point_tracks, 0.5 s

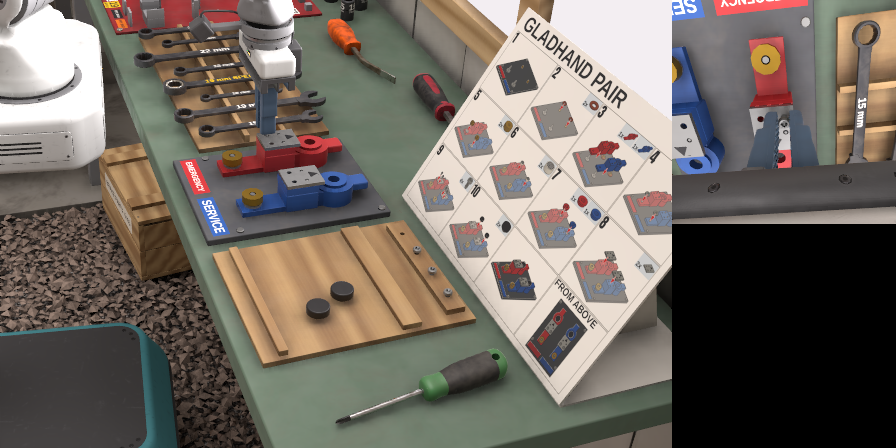R -97 -141 1422, -5 82 57, -33 -55 77, 10. Base. Camera 775, 5 -82 -57
0: (265.8, 40.4, 1.354)
1: (267.7, 125.9, 1.411)
2: (261.7, 115.7, 1.434)
base: (0.000, 0.000, 0.000)

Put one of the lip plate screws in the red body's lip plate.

0: (266.2, 45.3, 1.358)
1: (267.1, 128.7, 1.419)
2: (263.1, 121.7, 1.434)
